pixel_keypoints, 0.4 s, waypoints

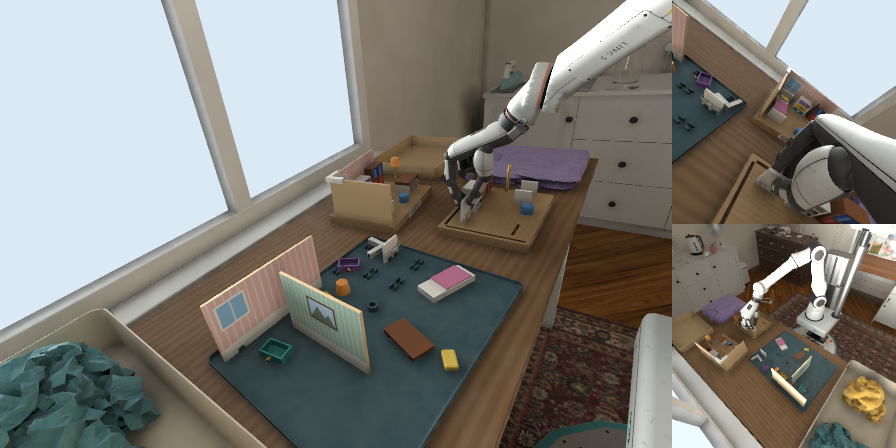R 323 -65 869, 12 86 50, -76 -24 60, 1, tips 21 54 176, 34 76 178, 9 77 178, -14 61 79, -31 60 72. Base. Camera 486, -14 -87 -47

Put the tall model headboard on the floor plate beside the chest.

R631397507630467509625464504t502512496i498492497m499495498r500500500l501499500 B500500500
